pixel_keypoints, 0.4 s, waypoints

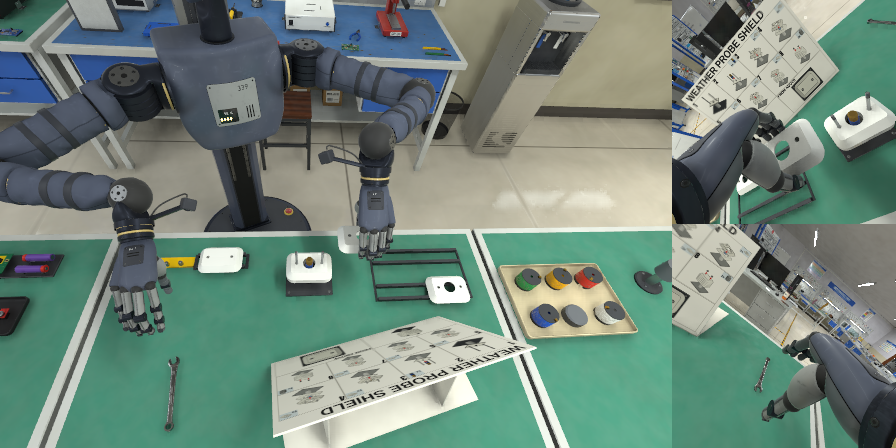R -341 162 622, 6 85 52, 24 49 -84, 90, tips 15 -7 125, 21 97 127, 4 100 125, -13 101 121, -28 100 105. L 59 34 725, -7 59 80, -7 -81 59, 71, tips 15 -3 125, 21 -89 125, 4 -89 125, -12 -90 121, -28 -86 109. Camera 763, 8 -59 -80

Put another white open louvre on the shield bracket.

R304549500332593504319655496t501500500i500503499m500499500r500499500l500500500 L473486467472514467473557477t500488501i500507500m500503500r501501500
